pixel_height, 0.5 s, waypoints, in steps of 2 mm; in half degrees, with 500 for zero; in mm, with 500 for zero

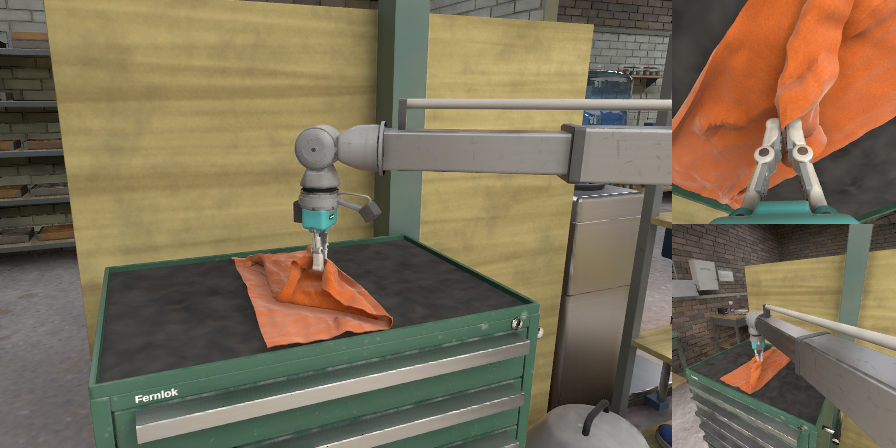R -26 278 809, 0 100 0, -40 0 -92, 2. Camera 1306, 0 25 97, 100 0 0

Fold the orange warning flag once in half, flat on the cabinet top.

R319275502500500500498
